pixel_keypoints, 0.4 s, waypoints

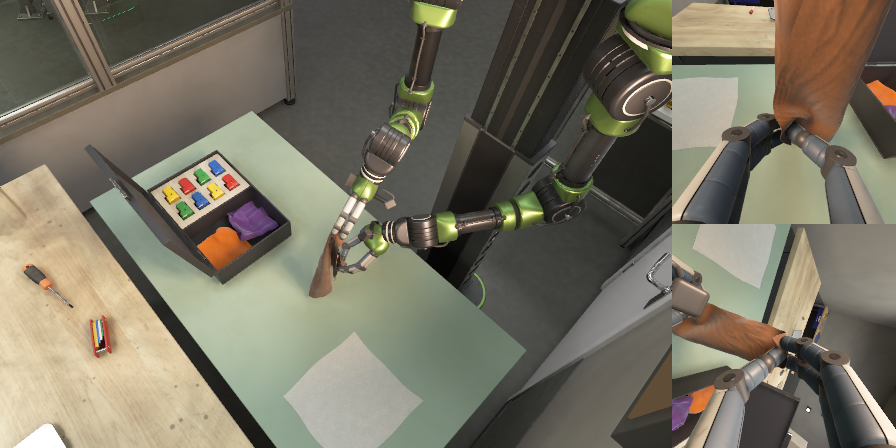R 10 17 1062, -49 87 1, 0 2 -100, 0, tips 0 -6 146, 12 4 147, -12 4 147. L 21 115 1206, -73 66 17, -53 -71 46, 0, tips 0 8 147, 12 -2 148, -12 -4 148. Base. Camera 2084, 3 -55 -83

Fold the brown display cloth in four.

R524440506500506508498504509t500509496i500493497m500493497 L540522498506560500510569499t500490496i500508497m500508497 B499500500
